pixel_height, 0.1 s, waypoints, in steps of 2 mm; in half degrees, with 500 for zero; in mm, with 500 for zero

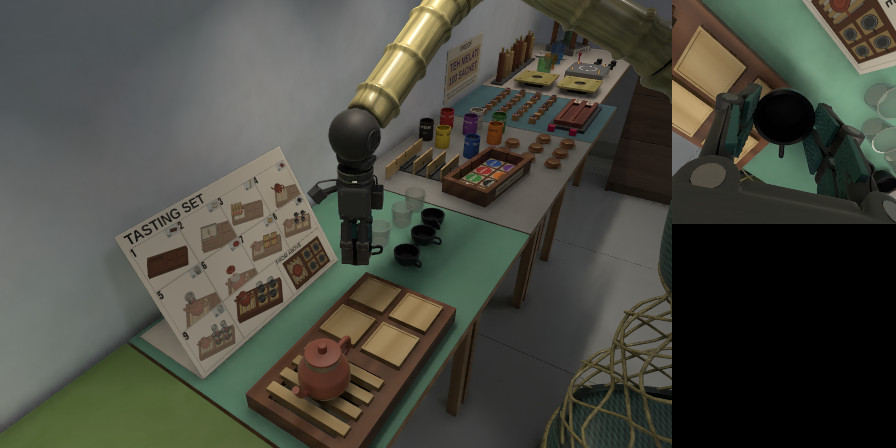R 17 568 772, 0 100 1, 15 -1 99, 57. Camera 1460, -2 56 83, 100 4 0

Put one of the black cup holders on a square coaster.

R350272440500433500494
